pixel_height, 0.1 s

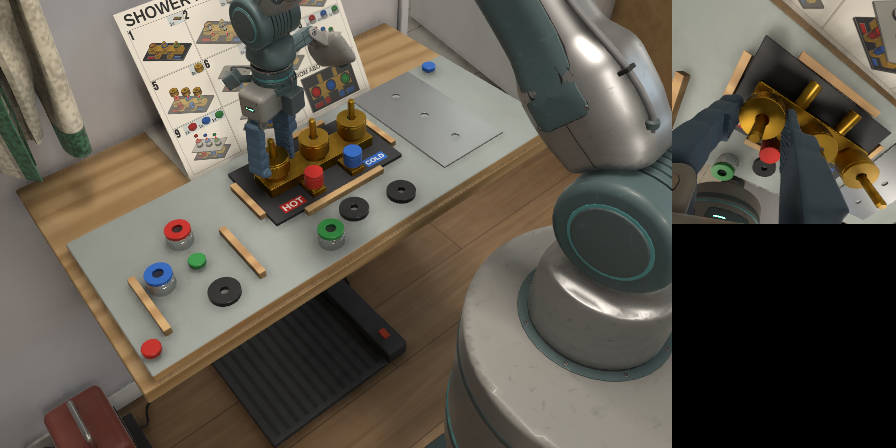R -114 691 816, 0 100 0, 57 -1 82, 50. Camera 773, -3 73 68, 100 4 0

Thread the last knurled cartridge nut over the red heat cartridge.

R282150082500497500510
